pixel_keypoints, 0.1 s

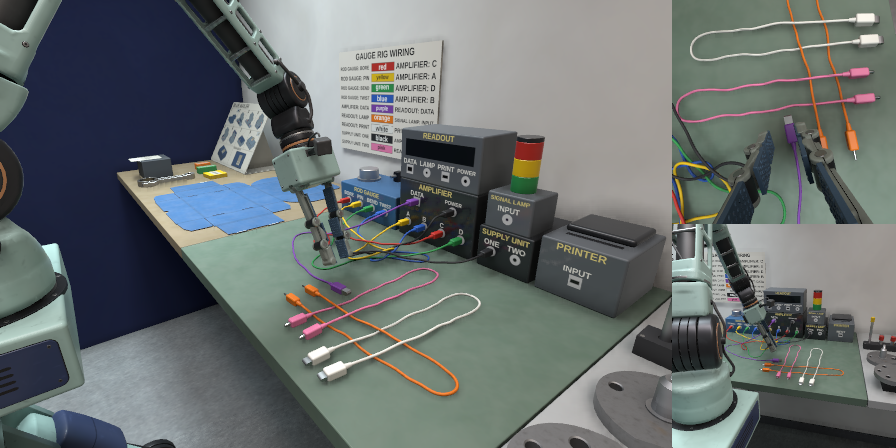R -2 45 686, 32 95 3, -70 26 -67, 28. Base. Camera 355, -3 -94 -35

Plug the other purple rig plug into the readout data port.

R474448498505538496485551497 B500500500
